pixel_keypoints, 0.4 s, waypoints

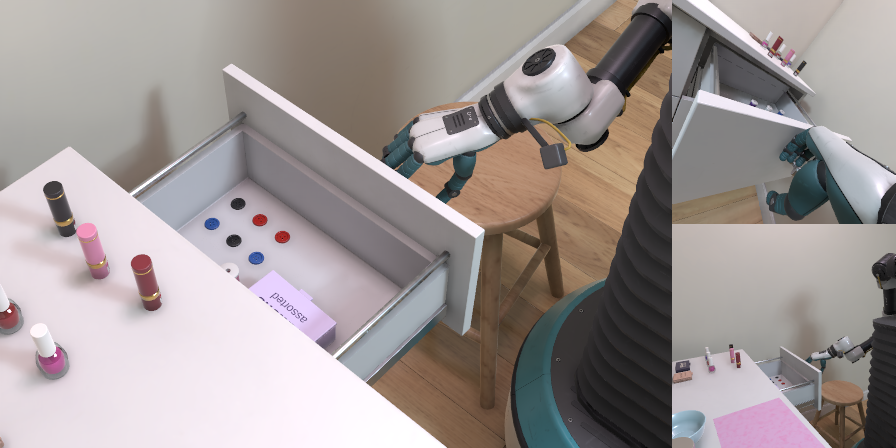R 107 -38 1274, -28 65 70, -95 -8 -31, 47, tips 15 14 124, 19 73 125, 4 79 125, -13 80 122, -28 81 109. Camera 1669, -2 -64 -77

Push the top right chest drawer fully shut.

R581408474568511477516501471t500501500i504512501m500499500l500499500
